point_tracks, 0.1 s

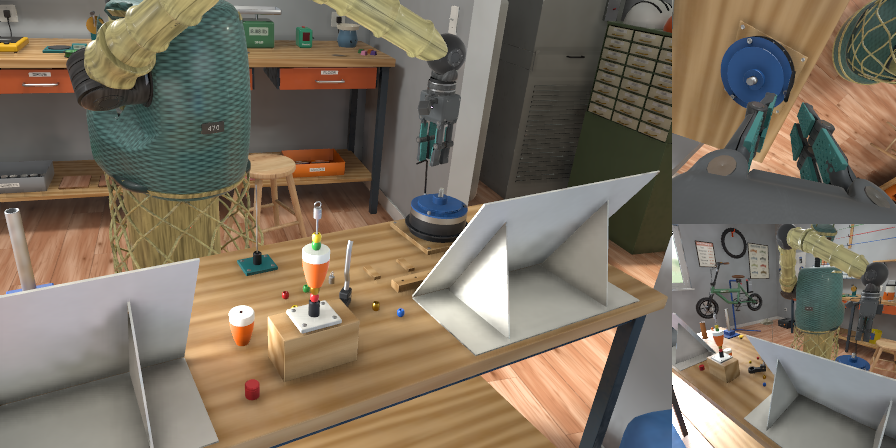R 230 -164 1347, -5 90 44, -59 -38 72, 31. Camera 613, 5 -90 -44
0: (438.5, 103.3, 1.294)
1: (439.8, 156.7, 1.329)
2: (424.5, 150.4, 1.365)

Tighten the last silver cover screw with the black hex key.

0: (436.0, 98.3, 1.283)
1: (447.1, 153.0, 1.316)
2: (412.7, 145.3, 1.355)
